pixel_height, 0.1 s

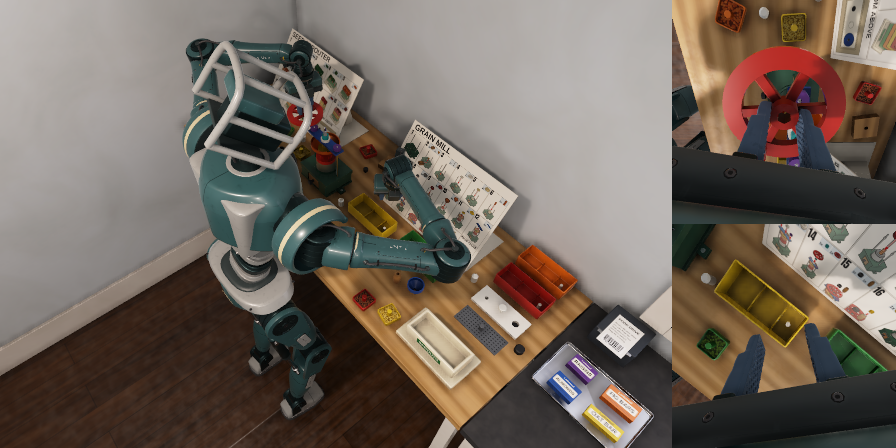R 162 1171 1004, 0 94 35, 100 0 1, 41. L -105 1089 1307, 0 100 1, 90 0 43, 26. Base. Camera 1371, 0 79 61, 100 0 0

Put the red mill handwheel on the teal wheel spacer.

R389195198500500500500 L318114285499473500474 B500500500
